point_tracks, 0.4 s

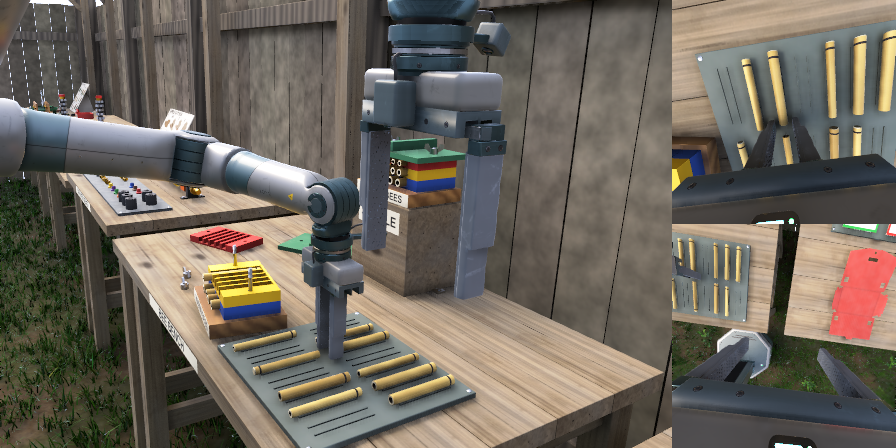R 74 31 531, -2 96 28, 51 25 -82, 128. L -11 212 1001, -2 96 28, 51 25 -82, 31. Base. Camera 495, 2 -96 -28
0: (424.0, 124.8, 0.498)
1: (370.5, 235.0, 0.592)
2: (472.4, 283.2, 0.470)
10: (330.2, 280.4, 0.968)
11: (336.4, 351.2, 0.980)
12: (321.8, 338.9, 1.022)
base: (0.000, 0.000, 0.000)

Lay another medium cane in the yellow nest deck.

0: (423.6, 124.7, 0.498)
1: (370.3, 235.0, 0.592)
2: (472.3, 283.0, 0.470)
10: (330.0, 280.5, 0.969)
11: (333.5, 348.7, 0.989)
12: (324.8, 341.6, 1.014)
